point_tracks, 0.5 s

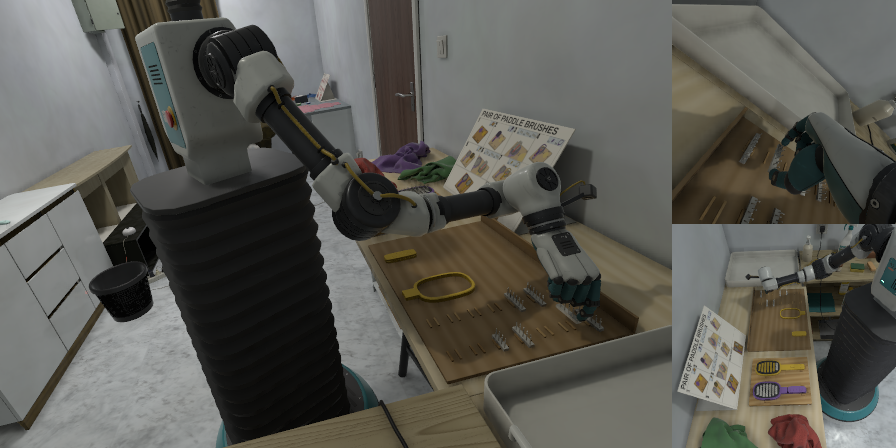R 416 144 665, 14 90 42, 19 39 -90, 26, tips 15 18 124, 15 74 125, 6 44 64, -10 41 57, -21 41 52. Base. Camera 525, -14 -89 -42
0: (578.0, 245.2, 0.614)
1: (559.4, 296.5, 0.685)
2: (578.8, 311.6, 0.644)
3: (0.015, 0.018, 0.124)
4: (0.015, 0.074, 0.125)
5: (0.006, 0.044, 0.064)
6: (-0.010, 0.041, 0.057)
7: (-0.021, 0.041, 0.052)
base: (0.000, 0.000, 0.000)

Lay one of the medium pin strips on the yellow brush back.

0: (531.1, 198.1, 0.692)
1: (517.9, 251.7, 0.753)
2: (534.2, 255.8, 0.733)
3: (0.016, 0.033, 0.122)
4: (0.016, 0.060, 0.123)
5: (0.006, 0.045, 0.063)
6: (-0.010, 0.042, 0.057)
7: (-0.022, 0.042, 0.051)
